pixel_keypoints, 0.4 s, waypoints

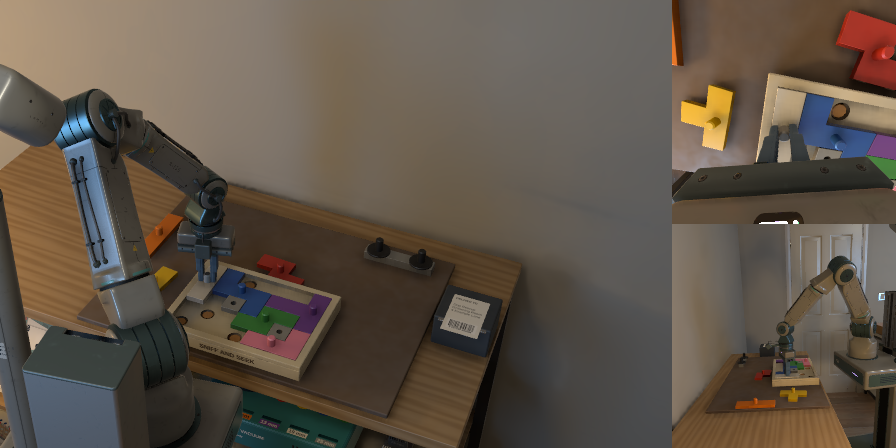R -270 107 2002, -6 80 60, 100 9 -3, 14. Base. Camera 1363, 6 -80 -59

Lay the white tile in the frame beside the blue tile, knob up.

R370507501360573501384577500 B500500500
